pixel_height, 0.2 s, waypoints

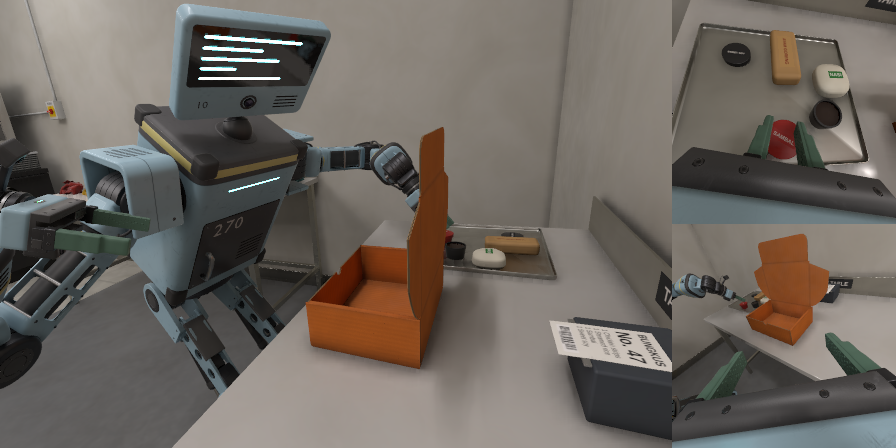R -294 134 457, 90 34 27, 30 -4 -95, 110. L 283 312 926, 56 73 -40, -58 0 -81, 30. Base. Camera 376, -2 30 95, 100 8 0

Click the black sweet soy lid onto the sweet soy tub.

R130233242 L461216081500494500513 B500500500
